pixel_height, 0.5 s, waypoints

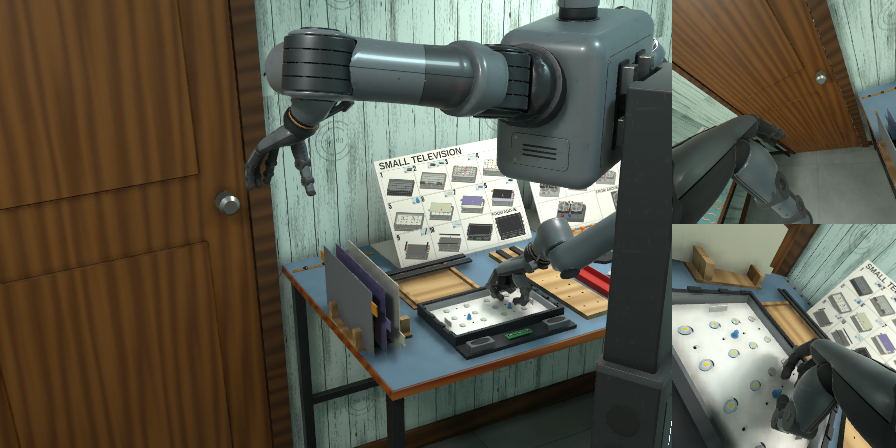R 365 943 1706, 0 100 1, -69 0 72, 10, tips 17 27 108, 26 65 109, 6 44 75, -13 40 66. L -123 532 1464, 0 100 -1, 81 0 -59, 96, tips 17 13 122, 29 -106 123, 6 -107 125, -18 -107 121. Base. Camera 968, -2 39 92, 100 5 0

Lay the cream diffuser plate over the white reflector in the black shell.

R499287065500500500501t500500500i500500500m500500500r500500500 L285183437 B500500500
